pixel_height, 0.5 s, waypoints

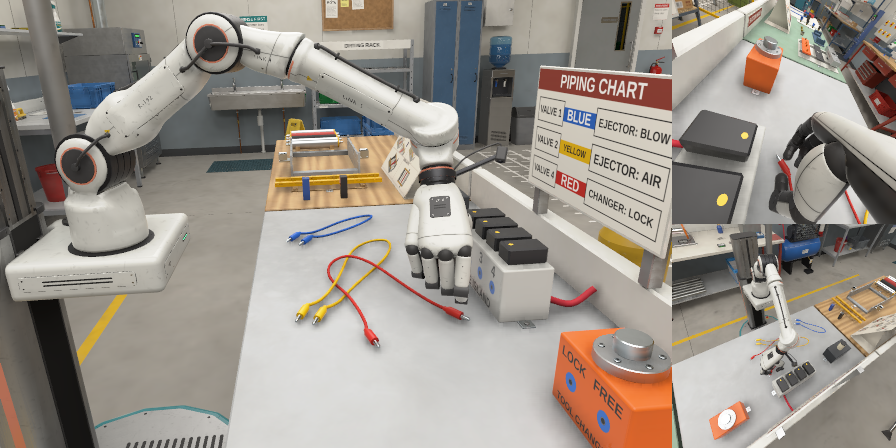R 210 417 790, 18 98 13, -20 16 -97, 13, tips 24 42 154, 25 91 157, 9 62 105, -14 57 94, -30 55 84. Base. Camera 460, -1 34 94, 100 3 0

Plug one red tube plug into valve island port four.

R445290040498566503498t500502501i499499500m499500500r500500500l500500499 B500500500
